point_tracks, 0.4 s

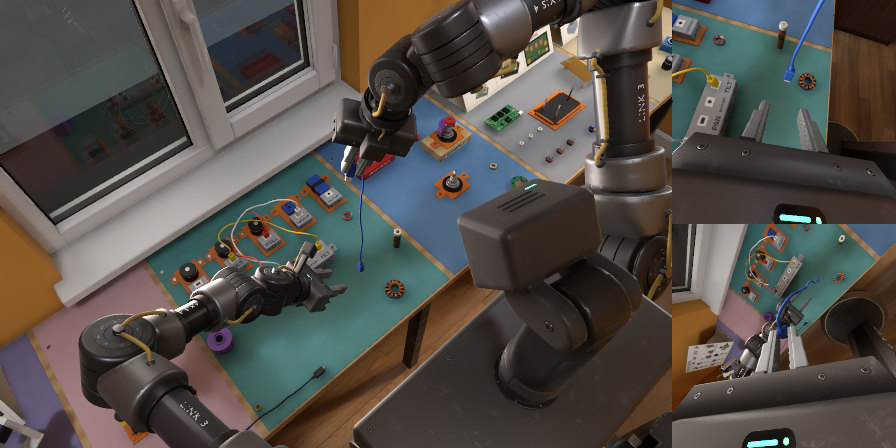R 28 -93 807, -28 45 85, 96 16 23, 13. L -5 127 1130, 58 1 81, 64 61 -46, 40. Base. Camera 1130, -5 -56 -83
0: (379.5, 116.5, 0.706)
1: (342.6, 162.4, 0.803)
2: (362.4, 166.3, 0.811)
10: (298.2, 285.6, 1.032)
11: (341.6, 289.8, 1.116)
12: (324.3, 271.8, 1.144)
base: (0.000, 0.000, 0.000)

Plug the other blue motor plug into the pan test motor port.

0: (379.5, 116.4, 0.706)
1: (346.5, 163.1, 0.805)
2: (358.6, 165.5, 0.809)
10: (306.2, 277.8, 1.047)
11: (348.3, 285.3, 1.130)
12: (332.2, 266.7, 1.158)
